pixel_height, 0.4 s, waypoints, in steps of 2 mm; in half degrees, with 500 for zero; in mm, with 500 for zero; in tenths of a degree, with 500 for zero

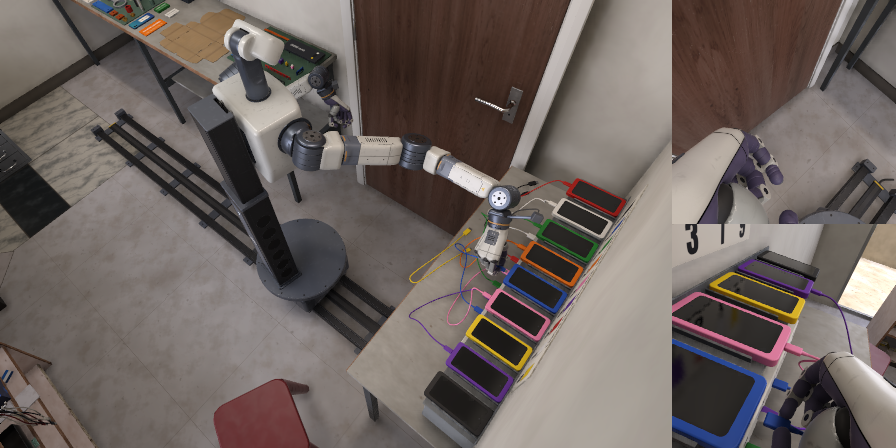R 367 1184 573, 26 93 -27, -65 -3 -76, 3, tips 17 32 106, 19 55 108, 7 45 65, -10 42 57, -21 41 52. L -114 1263 1285, -14 74 -66, -81 -46 -35, 14, tips 17 -26 106, 17 -67 108, 7 -43 74, -10 -40 66, -21 -39 60. Base. Camera 2104, -9 84 54, 99 10 0

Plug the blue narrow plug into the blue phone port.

R499269460502503503497t500502499i501494496m500500500r500500500l500500500 L339128421500500500501t500501501i500500500m500500500r500500500l501500499 B500500500
